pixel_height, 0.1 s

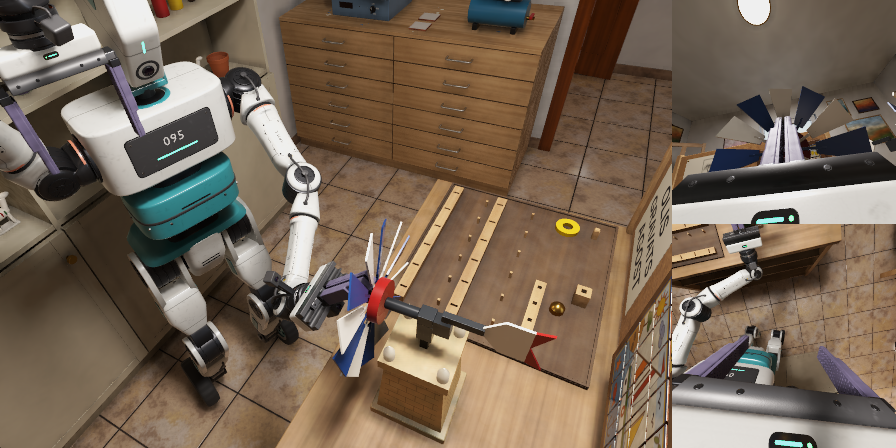R -408 372 597, 0 100 0, -75 0 -66, 128. L 3 580 465, 60 -71 -36, -46 6 -89, 4. Base. Camera 888, -5 69 72, 100 8 0

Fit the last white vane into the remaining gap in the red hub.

L364282308508500496497 B500500500
